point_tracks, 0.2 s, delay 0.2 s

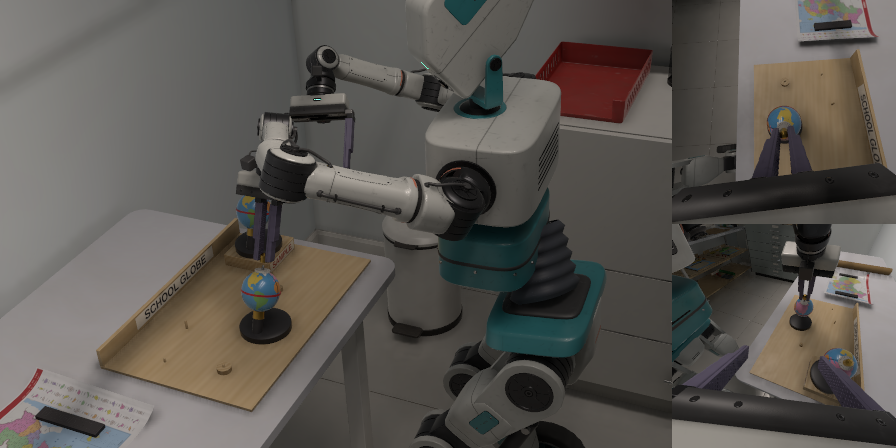R -44 -130 2224, -5 95 -30, -97 3 24, 128. L -146 63 2024, -10 98 19, -92 -16 35, 15. Base. Camera 2018, -8 -85 -52
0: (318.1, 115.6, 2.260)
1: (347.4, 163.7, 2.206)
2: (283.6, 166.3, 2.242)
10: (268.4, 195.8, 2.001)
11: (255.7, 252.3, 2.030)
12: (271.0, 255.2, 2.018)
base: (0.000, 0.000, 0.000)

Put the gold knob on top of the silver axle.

10: (268.0, 197.1, 2.003)
11: (258.5, 254.2, 2.028)
12: (267.4, 255.8, 2.021)
